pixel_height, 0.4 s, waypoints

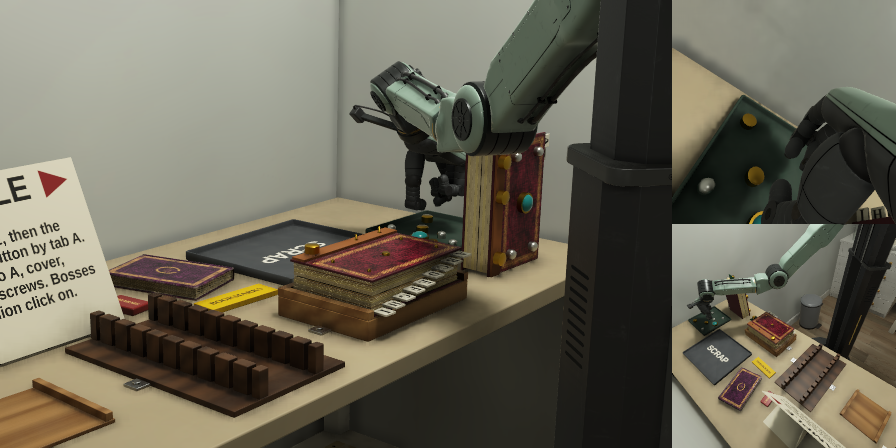R 175 485 1938, 0 100 0, 71 0 71, 15, tips 22 32 128, 23 81 130, 8 52 89, -14 49 80. Base. Camera 535, 0 26 97, 100 -1 0

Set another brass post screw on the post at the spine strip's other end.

R423234000501501499501t500500500i500500501m500500500r500500500 B500500500
